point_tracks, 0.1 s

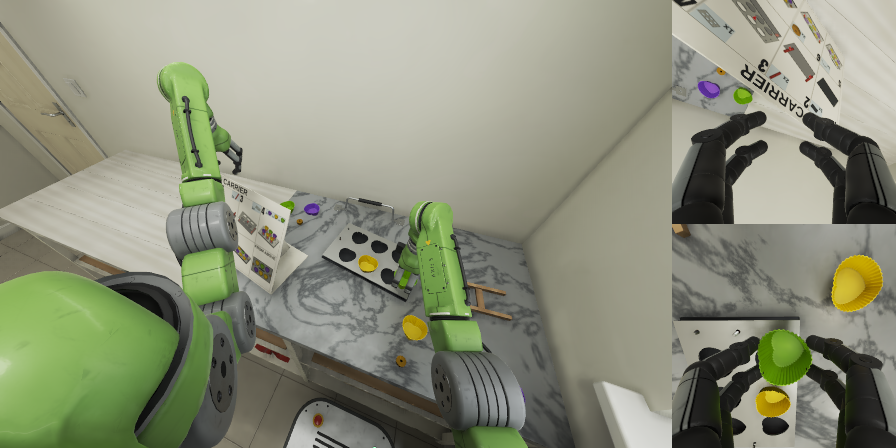R 212 164 685, -1 70 72, -52 61 -60, 48, tips 18 -32 147, 18 32 146, -18 32 146, -18 -32 146. L -339 -177 688, -10 42 90, -99 5 -13, 38, tips 18 27 146, 18 -27 147, -18 -26 146, -18 26 146. Base. Head 21 46. Camera 695, 0 -70 -72
0: (414.6, 253.3, 0.599)
1: (407.9, 268.6, 0.705)
2: (400.6, 285.4, 0.665)
3: (0.018, -0.032, 0.147)
4: (0.018, 0.032, 0.146)
5: (-0.018, 0.032, 0.146)
6: (-0.018, -0.032, 0.146)
10: (208.7, 135.1, 0.580)
11: (214.7, 165.4, 0.684)
12: (234.6, 165.1, 0.692)
13: (0.018, 0.027, 0.146)
14: (0.018, -0.027, 0.147)
15: (-0.018, -0.026, 0.146)
16: (-0.018, 0.026, 0.146)
base: (0.000, 0.000, 0.000)
head: (0.366, 0.797)

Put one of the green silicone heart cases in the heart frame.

0: (437.1, 250.4, 0.609)
1: (427.7, 266.0, 0.715)
2: (421.2, 282.5, 0.675)
3: (0.018, -0.033, 0.147)
4: (0.018, 0.033, 0.146)
6: (-0.018, -0.033, 0.146)
10: (208.6, 135.1, 0.580)
11: (214.6, 165.4, 0.684)
12: (234.5, 165.1, 0.692)
14: (0.018, -0.027, 0.146)
15: (-0.018, -0.027, 0.146)
16: (-0.018, 0.027, 0.146)
